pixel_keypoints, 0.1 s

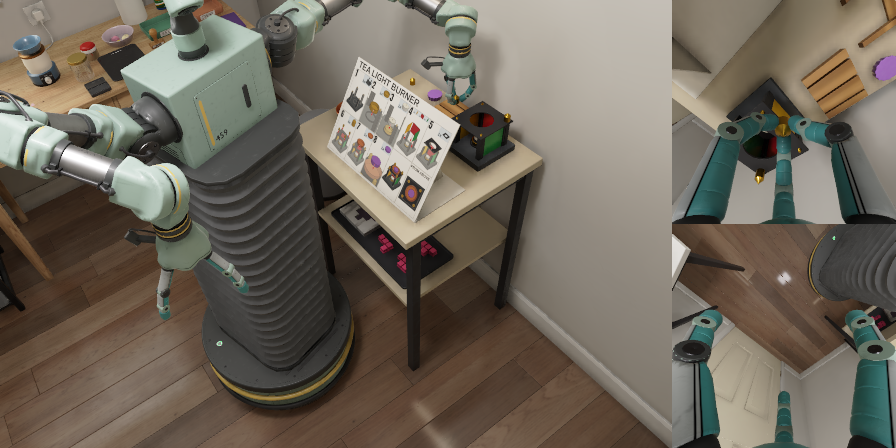R -247 106 1066, 10 65 75, 65 -61 45, 142, tips 0 -82 147, 71 41 147, -71 41 147. L 350 -369 1706, 10 66 75, -43 -65 63, 13, tips 0 14 146, 14 -8 146, -12 -7 146. Base. Camera 1235, -10 -65 -75

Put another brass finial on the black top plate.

R345523500330630500397543500 L637248500630300496637303503t500489494i484509491m516509490 B500500500
